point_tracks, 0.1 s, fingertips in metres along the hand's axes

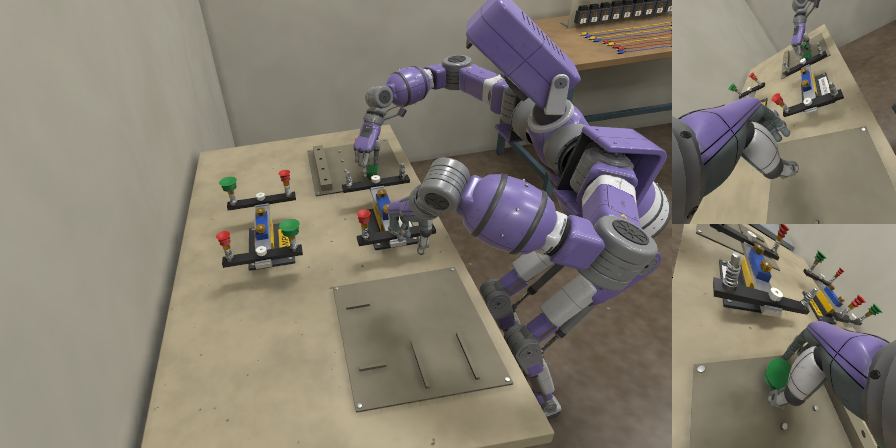R 111 -181 1523, 10 79 60, -53 55 -64, 39, tips 15 10 124, 15 84 126, 7 44 74, -10 40 66. L 157 35 975, 9 80 60, 50 48 -72, 42, tips 15 -18 124, 24 -75 126, 6 -75 125, -10 -40 66. Base. Camera 825, -9 -79 -60
0: (367.4, 133.1, 1.451)
1: (373.7, 162.6, 1.542)
2: (364.9, 171.2, 1.504)
3 thumb: (0.015, 0.010, 0.124)
4 index: (0.015, 0.084, 0.126)
5 middle: (0.007, 0.044, 0.074)
6 ring: (-0.010, 0.040, 0.066)
10: (411.5, 191.5, 0.903)
11: (420.5, 248.0, 0.952)
12: (402.2, 232.7, 0.997)
13 thumb: (0.015, -0.018, 0.124)
14 index: (0.024, -0.075, 0.126)
15 middle: (0.006, -0.075, 0.125)
16 ring: (-0.010, -0.040, 0.066)
base: (0.000, 0.000, 0.000)

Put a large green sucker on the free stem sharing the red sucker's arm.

0: (367.5, 135.4, 1.455)
1: (373.8, 164.7, 1.546)
2: (365.0, 173.4, 1.509)
10: (411.6, 191.4, 0.903)
11: (420.6, 247.9, 0.952)
12: (402.3, 232.7, 0.997)
13 thumb: (0.015, -0.019, 0.124)
